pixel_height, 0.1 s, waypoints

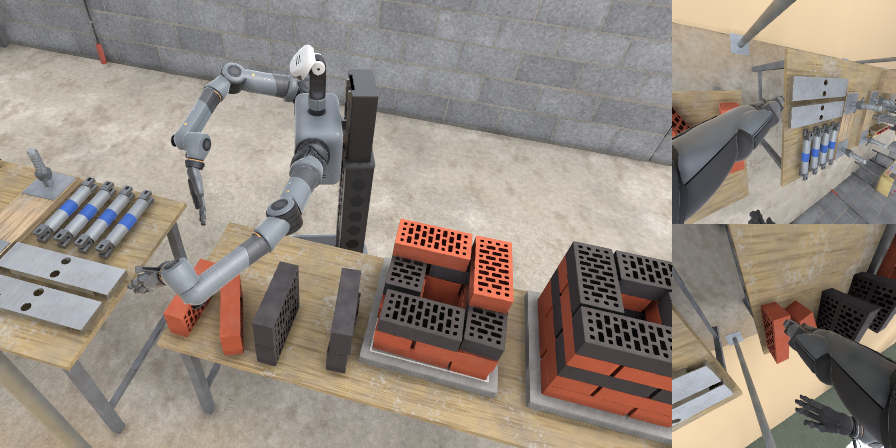R -491 1132 1159, -67 36 -65, 66 69 -30, 28, tips 58 103 74, 33 143 96, 6 152 102, -22 144 97. L -502 1067 861, -53 7 84, 30 -92 26, 28, tips 58 -103 74, 33 -143 96, 6 -153 102, -22 -141 101. Base. Camera 1455, 3 72 69, 100 -5 0

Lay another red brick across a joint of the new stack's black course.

R177207305500500500499t500500500i500500500m500500501r500500500 L145263370500500500499t500500500i500501501m500501500r500497496 B500500499
